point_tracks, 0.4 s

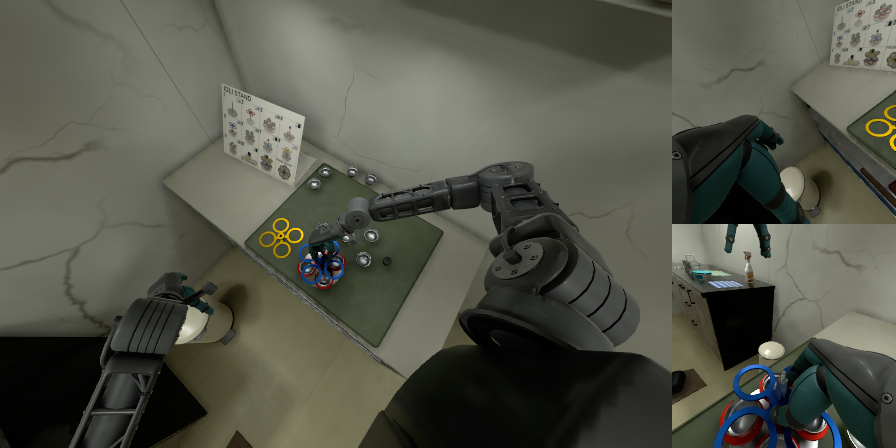R -54 117 760, -7 79 60, -99 -14 7, 12, tips 15 25 124, 16 60 126, 7 44 68, -10 41 59. L -346 172 548, 0 45 89, 76 57 -29, 96, tips 15 12 123, 21 -106 124, 4 -106 125, -13 -107 122. Base. Camera 1673, 0 -45 -89
0: (320.0, 230.0, 0.687)
1: (323.6, 258.2, 0.759)
2: (314.3, 256.7, 0.761)
3: (0.015, 0.025, 0.124)
4: (0.016, 0.060, 0.126)
5: (0.007, 0.044, 0.068)
6: (-0.010, 0.041, 0.059)
10: (159.3, 282.7, 0.441)
11: (207.7, 309.7, 0.531)
12: (180.2, 278.0, 0.565)
13: (0.015, 0.012, 0.123)
14: (0.021, -0.106, 0.124)
15: (0.004, -0.106, 0.125)
16: (-0.013, -0.107, 0.122)
base: (0.000, 0.000, 0.000)

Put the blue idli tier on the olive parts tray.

0: (319.6, 228.0, 0.674)
1: (321.5, 256.6, 0.746)
2: (315.6, 255.6, 0.747)
3: (0.016, 0.037, 0.122)
4: (0.018, 0.045, 0.121)
5: (0.007, 0.044, 0.063)
6: (-0.010, 0.042, 0.056)
10: (159.5, 282.8, 0.441)
11: (208.0, 309.7, 0.531)
12: (180.5, 278.0, 0.565)
